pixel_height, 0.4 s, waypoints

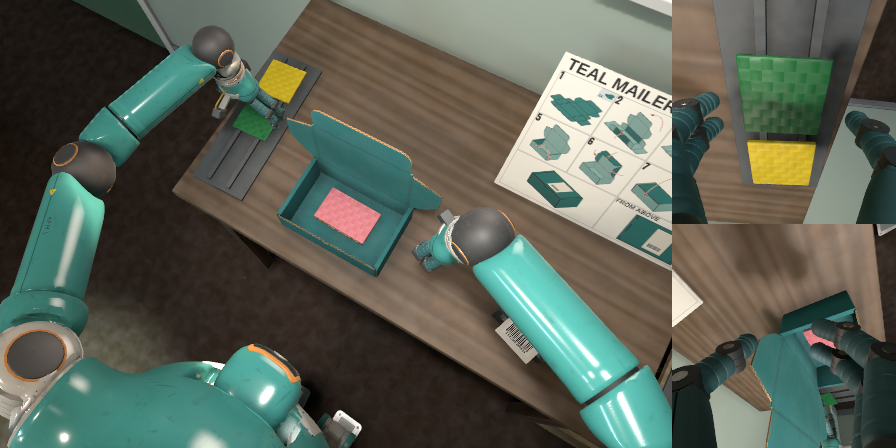R 111 830 236, -6 96 27, -83 10 -55, 45, tips 0 -31 145, 12 31 146, -12 30 147. L -261 980 583, 6 100 7, -88 2 48, 106, tips 0 62 146, 12 -61 147, -12 -61 147. Base. Camera 1042, -8 95 31, 100 8 0

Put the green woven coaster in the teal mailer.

R445239213500500500500t500501500i500500500m500500500 L256114030500500500496t500497500i500503500m500503500 B500500500
